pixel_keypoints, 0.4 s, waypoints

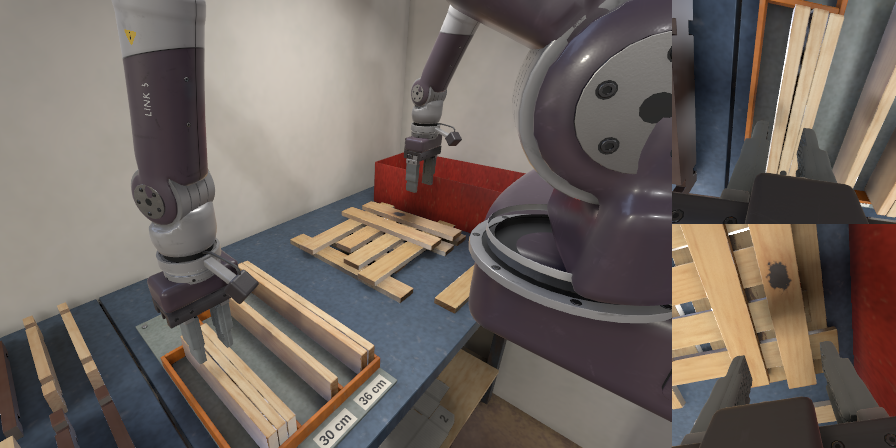R 219 -107 893, 2 89 45, 71 -33 62, 63. L -171 162 467, 1 89 45, 70 -33 63, 28. Base. Camera 456, -2 -90 -44

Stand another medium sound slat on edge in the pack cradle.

R565419501552492500571478501 L358567500391661500358690501 B500500500
